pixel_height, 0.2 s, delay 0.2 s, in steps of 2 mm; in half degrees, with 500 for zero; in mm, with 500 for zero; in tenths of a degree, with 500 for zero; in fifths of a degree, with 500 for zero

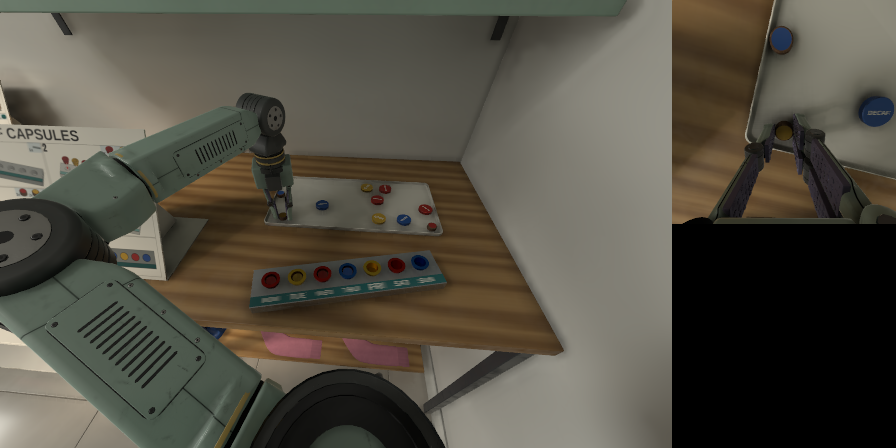R -142 419 475, 0 100 0, 98 0 19, 22. Base. Head 6 45. Camera 1248, 0 70 71, 100 0 0

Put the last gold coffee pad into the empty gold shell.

R281204427500506500479
